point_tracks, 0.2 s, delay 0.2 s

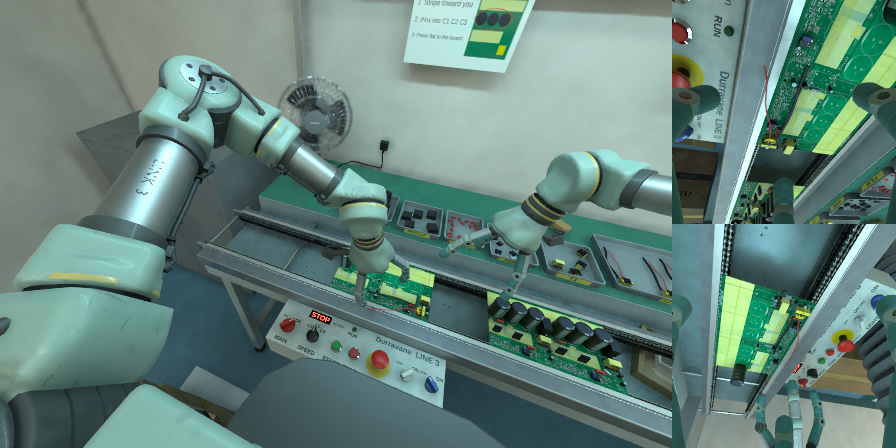R 311 85 559, -35 68 65, -50 45 -74, 142, tips 0 -82 146, 71 41 147, -71 41 146. L 94 131 597, 20 68 71, -44 -59 68, 109, tips 0 65 147, 53 -31 147, -53 -31 146. Base. Head 22 42. Camera 680, 3 -73 -68
0: (520.7, 224.8, 0.482)
1: (478.7, 242.7, 0.619)
2: (472.3, 284.5, 0.499)
3: (0.000, -0.082, 0.146)
4: (0.071, 0.041, 0.147)
5: (-0.071, 0.041, 0.146)
10: (369.2, 247.7, 0.512)
11: (360.8, 259.8, 0.641)
12: (390.9, 300.5, 0.553)
13: (0.000, 0.065, 0.147)
14: (0.053, -0.031, 0.147)
15: (-0.053, -0.031, 0.146)
base: (0.000, 0.000, 0.000)
head: (0.385, 0.734)

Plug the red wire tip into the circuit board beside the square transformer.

0: (520.8, 224.9, 0.482)
1: (478.8, 242.9, 0.619)
2: (472.4, 284.7, 0.499)
4: (0.072, 0.041, 0.147)
5: (-0.071, 0.042, 0.147)
10: (373.4, 251.3, 0.518)
11: (370.4, 265.6, 0.638)
12: (383.2, 300.9, 0.567)
13: (0.000, 0.053, 0.147)
14: (0.037, -0.021, 0.145)
15: (-0.036, -0.021, 0.144)
head: (0.384, 0.734)
